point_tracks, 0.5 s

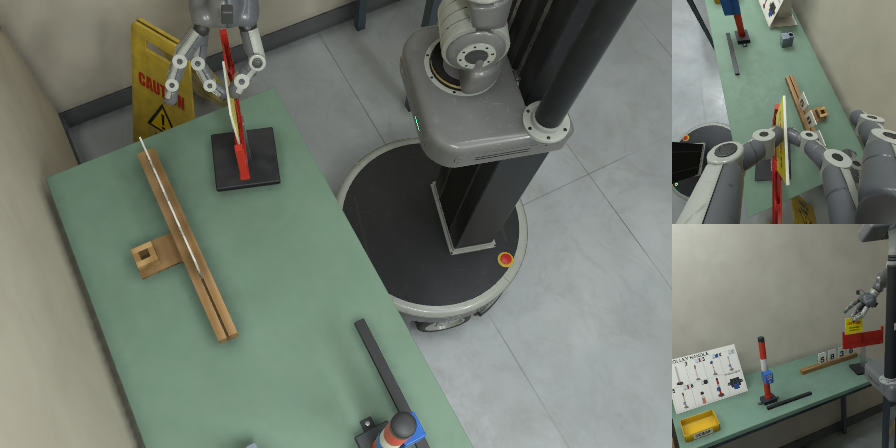R -184 -233 1135, -3 88 47, -99 5 -15, 0, tips 0 -11 175, 30 94 176, 0 9 177, -30 95 176. Base. Camera 1310, 2 -40 -92
0: (223.3, 13.4, 1.079)
1: (232.9, 86.0, 1.136)
2: (221.0, 86.2, 1.133)
3: (0.000, -0.011, 0.175)
4: (0.030, 0.094, 0.176)
5: (0.000, 0.009, 0.177)
6: (-0.030, 0.095, 0.176)
base: (0.000, 0.000, 0.000)

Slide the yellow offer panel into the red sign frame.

0: (228.5, 19.5, 1.081)
1: (235.1, 91.7, 1.139)
2: (223.2, 91.6, 1.136)
3: (0.000, 0.019, 0.157)
5: (0.000, -0.035, 0.145)
